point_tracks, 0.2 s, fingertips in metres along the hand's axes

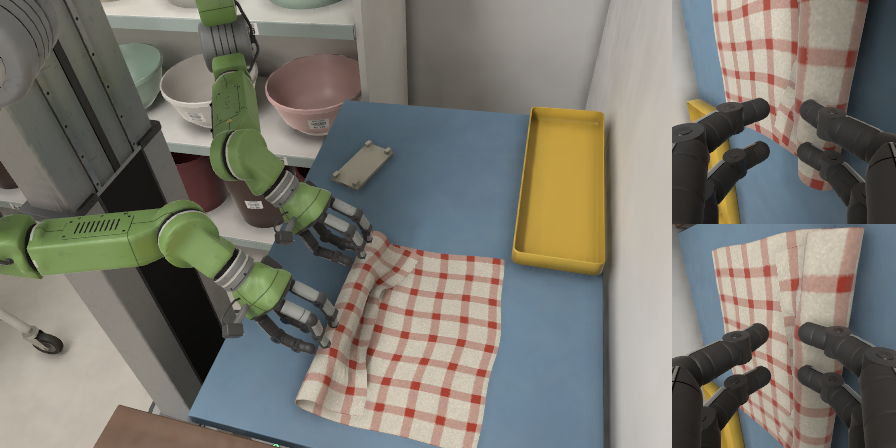R -26 167 881, 74 61 29, -59 38 71, 20, tips 18 -18 147, 18 18 147, -18 18 147, -18 -19 147. L 34 41 994, 75 60 28, -58 38 72, 21, tips 18 18 147, 18 -18 147, -18 -19 147, -18 19 147. Base. Camera 818, -11 -69 -71
0: (257.0, 287.1, 0.846)
1: (325.8, 329.6, 0.866)
2: (310.7, 336.0, 0.895)
3 thumb: (0.018, -0.018, 0.147)
4 index: (0.018, 0.018, 0.147)
5 middle: (-0.018, 0.018, 0.147)
6 ring: (-0.018, -0.019, 0.147)
10: (301.3, 204.4, 0.961)
11: (347.5, 251.2, 1.009)
12: (361.8, 242.9, 0.980)
13 thumb: (0.018, 0.018, 0.147)
14 index: (0.018, -0.018, 0.147)
15 middle: (-0.018, -0.019, 0.147)
16 ring: (-0.018, 0.019, 0.147)
base: (0.000, 0.000, 0.000)

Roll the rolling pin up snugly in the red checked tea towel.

0: (257.6, 287.3, 0.846)
1: (326.7, 329.5, 0.866)
2: (311.5, 336.0, 0.895)
3 thumb: (0.018, -0.018, 0.146)
5 middle: (-0.018, 0.019, 0.147)
10: (301.7, 204.7, 0.961)
11: (347.9, 251.4, 1.010)
12: (362.2, 243.2, 0.980)
